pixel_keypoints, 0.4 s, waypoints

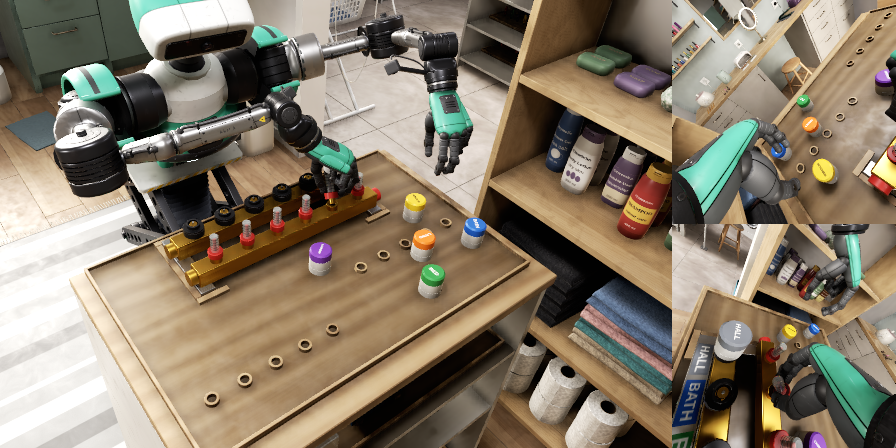R -7 -74 1207, -7 74 67, 99 -5 15, 16, tips 16 30 124, 23 59 125, 7 63 126, -10 42 57, -22 41 51. L 203 -131 1205, -7 75 66, -30 -64 70, 47, tips 15 -16 124, 24 -78 125, 6 -78 125, -10 -40 66, -21 -39 59. Base. Camera 1707, 6 -75 -66

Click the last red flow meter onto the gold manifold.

R506384478491442495502441495t499504499i500502500m499495498r500500501l500500501 L609326500590388502606419498t500500500i500500500m500499500r500500500l500500500 B500500500
